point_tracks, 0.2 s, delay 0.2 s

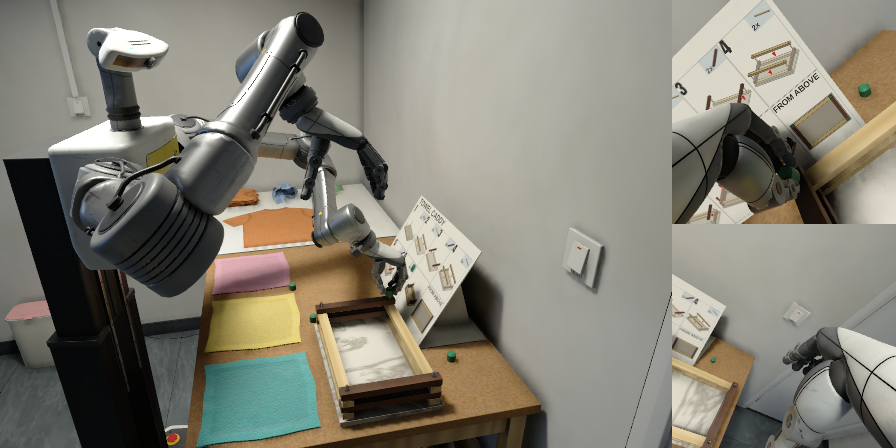R 9 -58 791, 2 92 39, 100 -4 3, 104, tips 9 -10 133, 25 112 135, 7 113 135, -11 113 131. L 145 178 1267, 3 91 42, -99 8 -11, 15, tips 16 -35 134, 25 -64 135, 6 -67 136, -11 -60 131. Base. Camera 771, -2 -92 -39
0: (339.2, 118.1, 0.744)
1: (304.1, 190.4, 0.789)
2: (376.6, 187.9, 0.793)
3: (0.009, -0.010, 0.133)
4: (0.025, 0.112, 0.135)
5: (0.007, 0.113, 0.135)
6: (-0.011, 0.113, 0.131)
10: (389.1, 249.1, 1.217)
11: (382.0, 288.7, 1.265)
12: (394.5, 287.4, 1.269)
13: (0.016, -0.035, 0.134)
14: (0.025, -0.064, 0.135)
15: (0.006, -0.067, 0.136)
16: (-0.011, -0.060, 0.131)
base: (0.000, 0.000, 0.000)

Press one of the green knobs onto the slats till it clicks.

0: (339.1, 118.1, 0.744)
1: (304.1, 190.4, 0.789)
2: (376.6, 187.8, 0.793)
10: (389.1, 250.2, 1.217)
11: (384.7, 289.4, 1.266)
12: (391.9, 288.7, 1.268)
13: (0.012, -0.042, 0.132)
14: (0.024, -0.061, 0.134)
15: (0.006, -0.063, 0.134)
